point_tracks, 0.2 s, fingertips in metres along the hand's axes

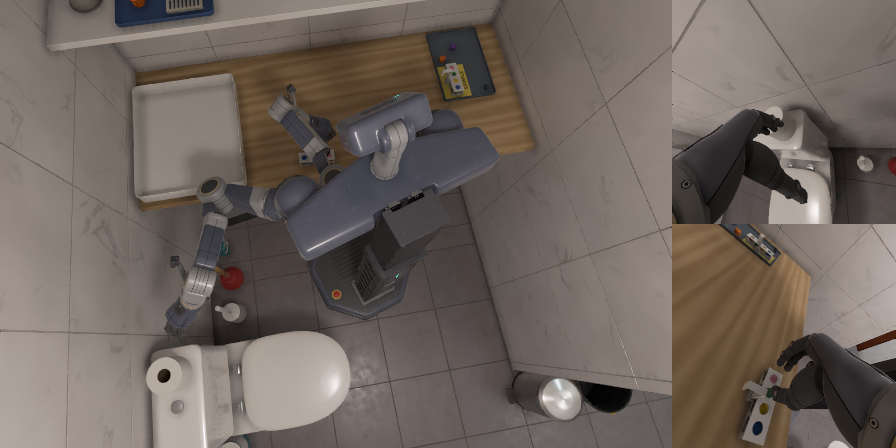R -57 -319 1412, 0 29 96, 100 -6 2, 30, tips 15 24 125, 24 70 125, 6 69 125, -10 40 66, -21 39 60. L -441 264 1163, 0 29 96, 76 -62 19, 96, tips 15 12 123, 21 -106 124, 4 -106 125, -13 -107 122, -28 -104 102. Base. Camera 2205, 0 -29 -96
0: (318.1, 117.3, 1.297)
1: (312.4, 135.7, 1.412)
2: (326.2, 134.9, 1.413)
3 thumb: (0.015, 0.024, 0.125)
4 index: (0.024, 0.070, 0.125)
5 middle: (0.006, 0.069, 0.125)
6 ring: (-0.010, 0.040, 0.066)
7 little: (-0.021, 0.039, 0.060)
10: (171.9, 308.1, 1.048)
11: (204.0, 298.5, 1.174)
12: (171.8, 324.1, 1.152)
13 thumb: (0.015, 0.012, 0.123)
14 index: (0.021, -0.106, 0.124)
15 middle: (0.004, -0.106, 0.125)
16 ring: (-0.013, -0.107, 0.122)
17 little: (-0.028, -0.104, 0.102)
base: (0.000, 0.000, 0.000)

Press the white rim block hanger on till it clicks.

0: (320.8, 114.6, 1.283)
1: (309.1, 133.7, 1.397)
2: (334.5, 132.4, 1.399)
3 thumb: (0.015, 0.000, 0.125)
4 index: (0.024, 0.094, 0.125)
5 middle: (0.006, 0.093, 0.125)
7 little: (-0.021, 0.040, 0.060)
10: (172.0, 308.1, 1.048)
11: (204.0, 298.5, 1.174)
12: (171.8, 324.1, 1.152)
